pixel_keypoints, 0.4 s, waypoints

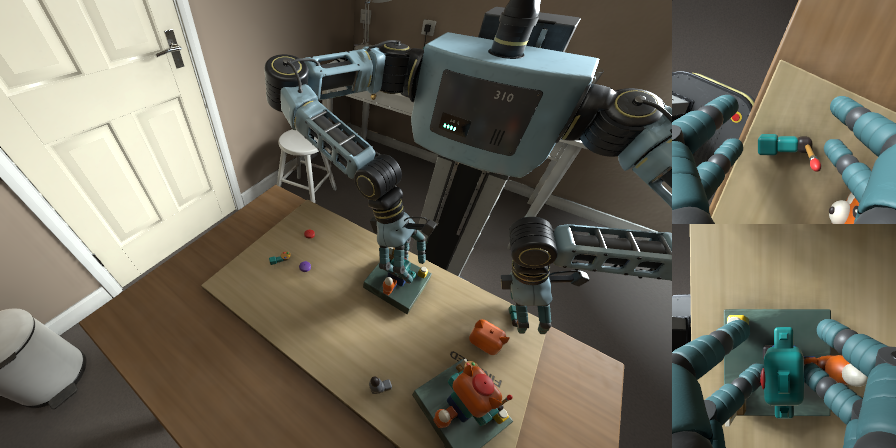R 157 93 676, 36 82 45, -59 57 -57, 46, tips 19 -31 131, 19 31 131, -19 20 130, -19 -21 130. L 414 188 665, 35 71 61, -22 69 -69, 64, tips 19 40 131, 19 -40 131, -19 -40 131, -19 40 131. Base. Camera 650, 1 -70 -71

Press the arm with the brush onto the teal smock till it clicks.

R555501511576550513562582508t500500500i500501500m500485494r500515494 L689581512691659508683605514t500500500i500499500m500500500r500500500 B500500500
